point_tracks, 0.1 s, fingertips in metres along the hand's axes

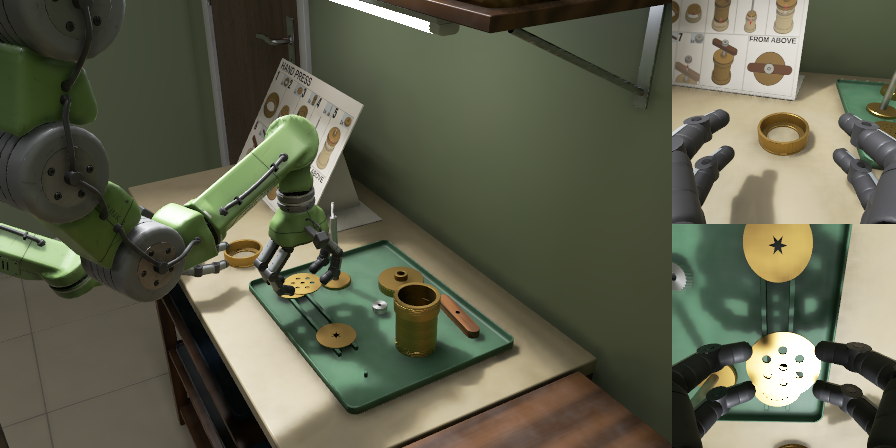R -56 101 1140, 4 88 47, -85 28 -44, 48, tips 19 -32 134, 18 32 131, -18 32 131, -18 -33 132. L -242 38 1262, 76 -14 63, 63 35 -69, 95, tips 18 55 146, 18 -56 147, -18 -55 147, -18 55 147. Base. Camera 683, -3 -88 -47
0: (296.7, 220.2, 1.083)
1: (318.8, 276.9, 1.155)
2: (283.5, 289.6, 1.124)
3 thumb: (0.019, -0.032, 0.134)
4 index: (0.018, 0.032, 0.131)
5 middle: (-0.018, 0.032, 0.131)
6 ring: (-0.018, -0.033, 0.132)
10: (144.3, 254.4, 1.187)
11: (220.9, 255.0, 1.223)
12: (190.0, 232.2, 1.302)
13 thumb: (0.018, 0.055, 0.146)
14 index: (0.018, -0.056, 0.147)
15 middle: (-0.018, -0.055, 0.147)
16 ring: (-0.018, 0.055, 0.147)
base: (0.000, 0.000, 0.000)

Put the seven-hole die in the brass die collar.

0: (280.0, 203.4, 1.110)
1: (298.1, 260.5, 1.180)
2: (272.4, 271.2, 1.152)
3 thumb: (0.018, -0.024, 0.131)
4 index: (0.018, 0.018, 0.126)
5 middle: (-0.018, 0.017, 0.126)
6 ring: (-0.018, -0.017, 0.126)
10: (144.3, 254.3, 1.187)
11: (220.9, 255.0, 1.223)
12: (189.9, 232.1, 1.302)
